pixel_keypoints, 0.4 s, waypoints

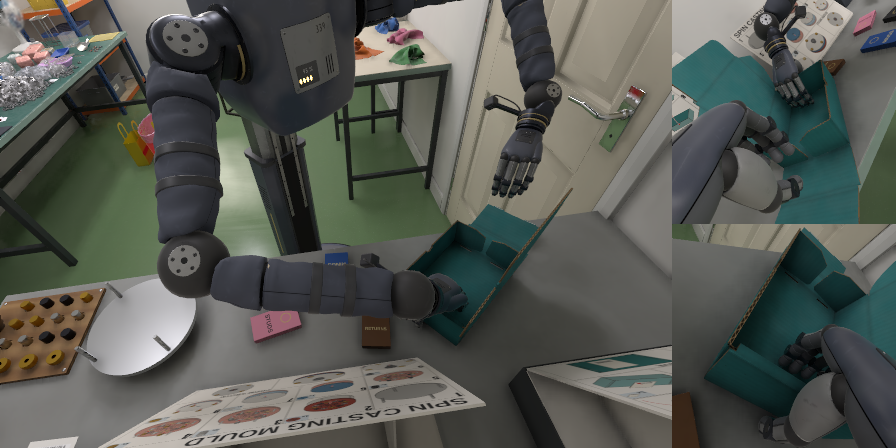R 194 178 668, 10 70 71, 74 -53 42, 57, tips 15 11 125, 21 83 125, 4 82 125, -12 84 122, -27 85 109. L 379 -83 750, -10 88 47, 53 -35 77, 22, tips 15 -28 124, 21 -66 126, 4 -65 125, -13 -66 122, -27 -68 109. Base. Camera 634, -9 -69 -71

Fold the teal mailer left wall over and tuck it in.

R599583519578652511602616518t500500500i501505500m498503502r500500500l500499500 L683387584667455572665461581t501500500r500500500l500500500 B500500500
